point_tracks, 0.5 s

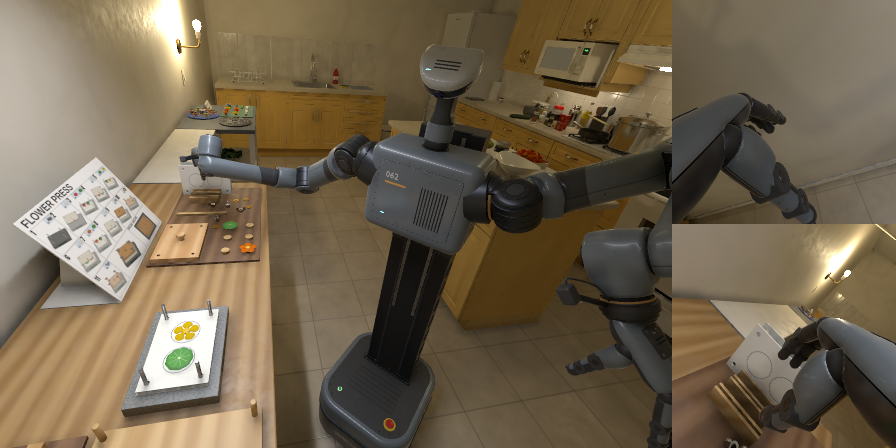R -533 -214 1234, -25 62 75, -47 -75 46, 62, tips 17 7 123, 27 86 125, 6 86 124, -13 40 66. L 409 263 459, -8 84 53, -42 -51 75, 96, tips 17 13 122, 29 -106 123, 6 -107 125, -18 -107 121. Camera 1548, 8 -85 -53
0: (197.5, 144.3, 1.145)
1: (202.6, 175.9, 1.215)
2: (197.0, 161.9, 1.253)
3: (0.017, 0.007, 0.123)
4: (0.027, 0.086, 0.125)
5: (0.006, 0.086, 0.124)
6: (-0.013, 0.040, 0.066)
10: (666.9, 351.5, 0.395)
11: (574.9, 368.4, 0.502)
12: (661.7, 443.7, 0.415)
13: (0.017, 0.013, 0.122)
14: (0.029, -0.106, 0.123)
15: (0.006, -0.107, 0.125)
16: (-0.018, -0.107, 0.121)

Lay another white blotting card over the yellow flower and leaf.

0: (195.4, 138.7, 1.212)
1: (200.7, 168.3, 1.288)
2: (202.4, 154.2, 1.332)
3: (0.017, 0.007, 0.124)
4: (0.027, 0.085, 0.125)
10: (667.0, 351.4, 0.394)
11: (575.0, 368.3, 0.502)
12: (661.9, 443.7, 0.415)
